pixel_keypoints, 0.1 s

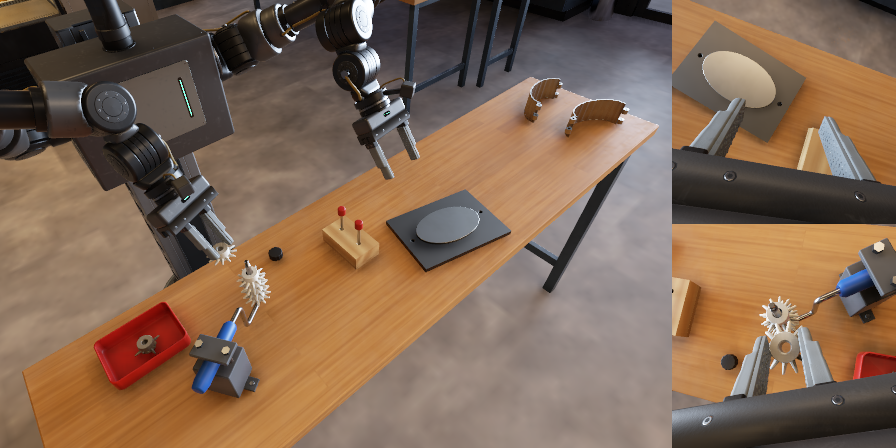R -213 40 757, 53 75 40, -47 65 -60, 29. L 135 -126 864, 46 84 29, -69 54 -48, 75. Camera 747, -5 -69 -72

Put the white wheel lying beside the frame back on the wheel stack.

R352450465405518463391540470 L539329500
